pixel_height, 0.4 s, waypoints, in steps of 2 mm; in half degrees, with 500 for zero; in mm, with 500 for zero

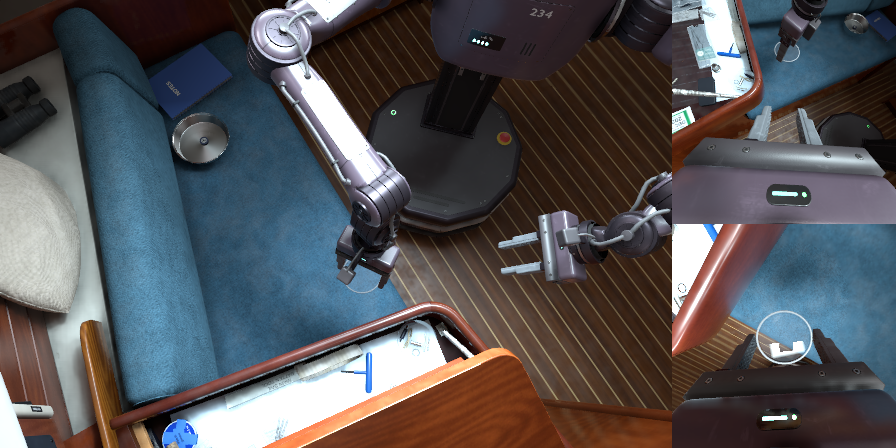R 47 1012 208, -7 97 -23, -90 4 44, 81. L 301 872 206, -67 74 0, 0 0 100, 36. Camera 1760, -1 96 30, 100 1 0

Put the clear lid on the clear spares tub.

R385291402498474500493 L508257444500500500500
